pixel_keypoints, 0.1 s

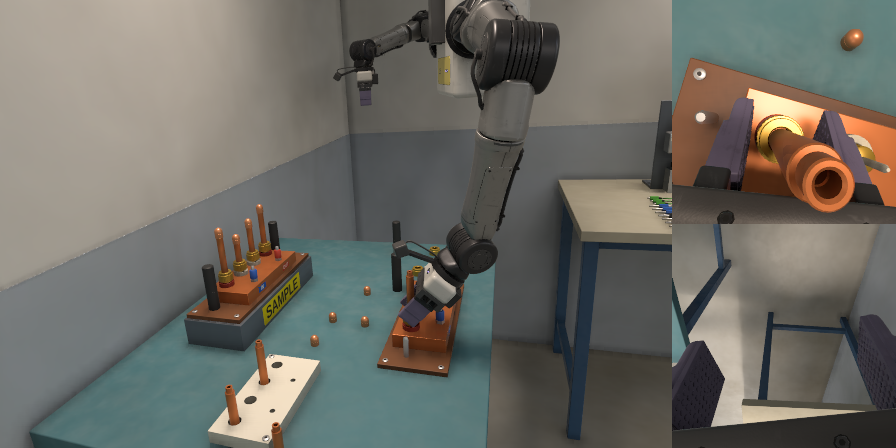R 109 -446 1685, 8 95 30, 7 -31 95, 94. L 145 168 903, -57 73 38, 21 -32 93, 41. Base. Camera 519, -8 -95 -30

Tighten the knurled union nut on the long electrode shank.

R527264500 L611556527569617501577638500 B500500500
